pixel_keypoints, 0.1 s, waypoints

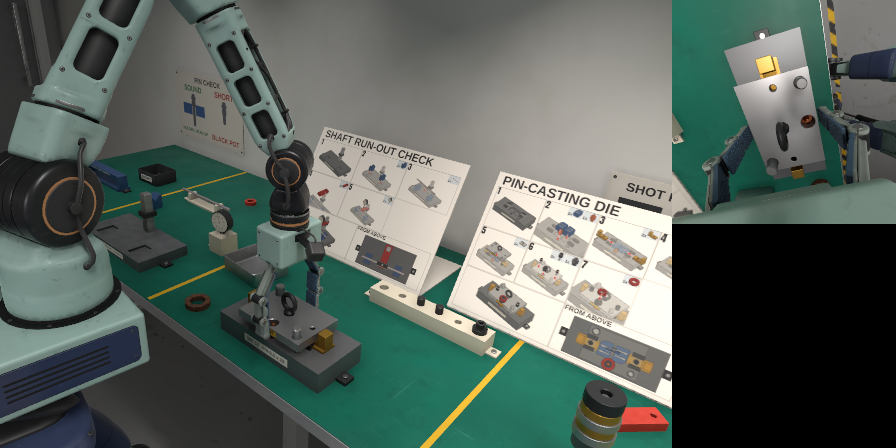R -84 162 922, -5 91 42, -65 29 -70, 110. Base. Camera 601, 5 -91 -42

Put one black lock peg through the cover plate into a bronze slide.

R453530490478599492425644491 B500500500
